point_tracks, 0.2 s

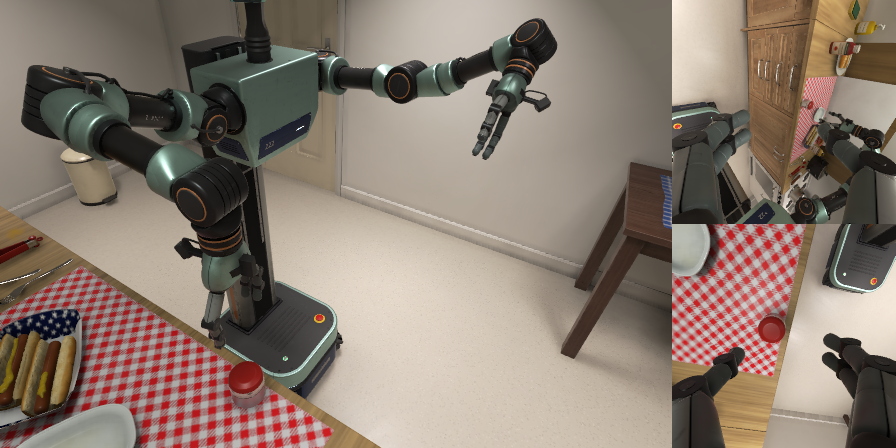R -162 146 646, -2 80 60, 30 -57 76, 87, tips 0 -53 146, 12 51 147, -12 51 147. L 305 -169 823, -46 89 -1, -32 -18 -93, 74, tips 0 47 145, 12 -45 147, -12 -45 147. Camera 688, 1 -80 -59
0: (224.1, 257.6, 0.574)
1: (218.0, 338.6, 0.605)
2: (250.6, 289.8, 0.687)
3: (0.000, -0.053, 0.146)
4: (0.012, 0.051, 0.147)
5: (-0.012, 0.051, 0.147)
10: (508.3, 90.6, 0.825)
11: (482.6, 132.8, 0.779)
12: (481.6, 149.7, 0.867)
13: (0.000, 0.047, 0.145)
14: (0.012, -0.045, 0.147)
15: (-0.012, -0.045, 0.147)

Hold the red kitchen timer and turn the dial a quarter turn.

0: (225.4, 271.7, 0.576)
1: (220.5, 352.6, 0.605)
2: (250.9, 301.6, 0.689)
10: (507.9, 96.8, 0.836)
11: (481.1, 130.7, 0.778)
12: (477.3, 153.1, 0.865)
